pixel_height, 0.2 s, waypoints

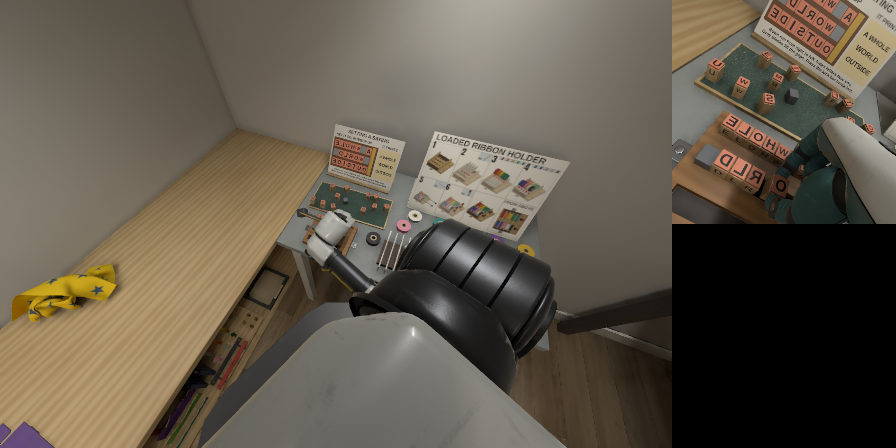R -8 684 443, -13 99 5, 39 0 92, 7, tips 15 31 124, 16 60 125, 7 45 64, -10 42 56, -22 42 51. Base. Head -44 55. Camera 737, 0 82 57, 100 0 0

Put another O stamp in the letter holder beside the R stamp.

R333229051500500500493t501517495i502484494m500500500r500499500l500500500 B501500501 E501500
